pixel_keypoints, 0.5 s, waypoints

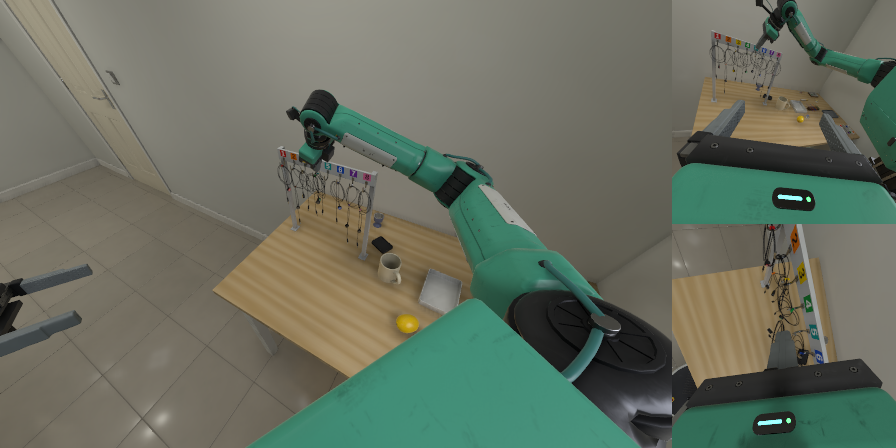R -61 -176 694, -11 34 93, 52 -78 35, 0. L -402 107 344, 79 -30 53, 61 41 -68, 110. Base. Head -29 44. Camera 781, 0 -72 -69

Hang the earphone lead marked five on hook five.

R486363533483406528486400528 L122668500230647500246567500 B500500500
